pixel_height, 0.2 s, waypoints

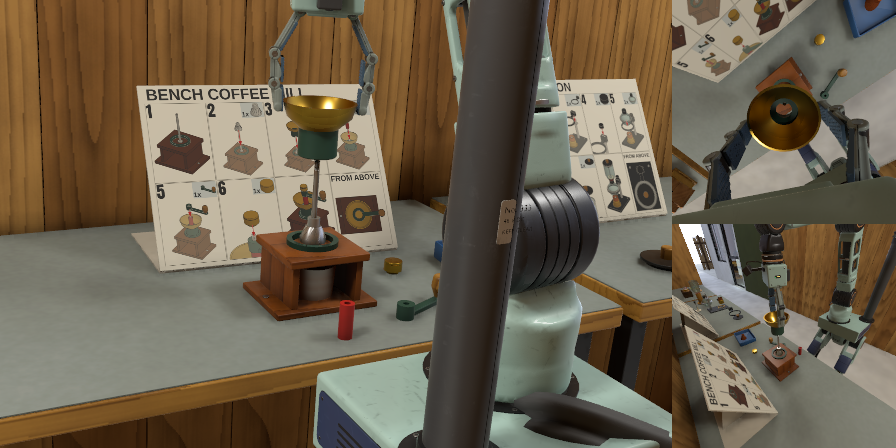R -7 214 1209, 0 100 0, 100 0 9, 102. Base. Camera 506, 2 31 95, 100 -7 0

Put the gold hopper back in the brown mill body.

R319109281500500500492 B500500500
